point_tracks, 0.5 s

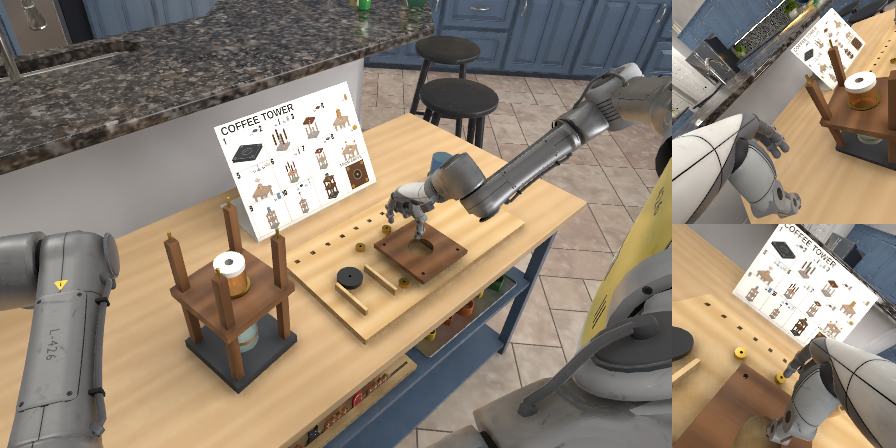R 164 7 1164, -2 76 65, -66 -50 56, 44, tips 12 9 134, 16 92 136, 7 47 80, -11 43 71. L -360 136 710, -2 76 65, 28 63 -73, 60, tips 12 -13 134, 26 -89 135, 7 -89 135, -11 -44 71. Base. Camera 836, 2 -76 -65
0: (408.8, 186.0, 1.086)
1: (412.5, 232.7, 1.146)
2: (393.1, 219.3, 1.182)
3: (0.012, 0.009, 0.134)
4: (0.016, 0.092, 0.136)
5: (0.007, 0.047, 0.080)
6: (-0.011, 0.043, 0.071)
10: (64.3, 256.5, 0.632)
11: (89.4, 336.1, 0.681)
12: (94.3, 294.8, 0.739)
13: (0.012, -0.013, 0.134)
14: (0.026, -0.089, 0.135)
15: (0.007, -0.089, 0.135)
16: (-0.011, -0.044, 0.071)
base: (0.000, 0.000, 0.000)

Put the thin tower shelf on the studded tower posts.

0: (408.0, 195.4, 1.104)
1: (410.9, 240.3, 1.166)
2: (393.4, 228.0, 1.199)
3: (0.012, 0.011, 0.134)
4: (0.016, 0.084, 0.136)
10: (64.3, 256.6, 0.632)
11: (89.5, 336.2, 0.680)
12: (94.3, 294.7, 0.739)
13: (0.013, -0.012, 0.134)
14: (0.025, -0.089, 0.135)
